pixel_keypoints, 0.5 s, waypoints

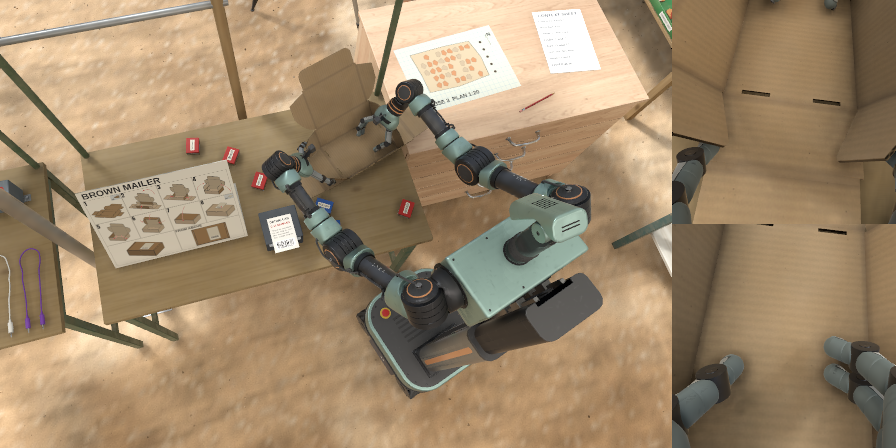R 115 -292 1776, -51 56 66, -65 -75 13, 61, tips 0 -40 145, 12 38 146, -12 38 147. L -58 -198 1708, 49 -11 86, 62 75 -25, 126, tips 0 78 140, 12 -86 139, -12 -59 150. Base. Camera 1601, 6 -32 -95

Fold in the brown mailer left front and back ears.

R550342510537387510525366509t500511500i500500500m500497500 L470401498495419505479390497t500466510i500537513m500531496 B500500500
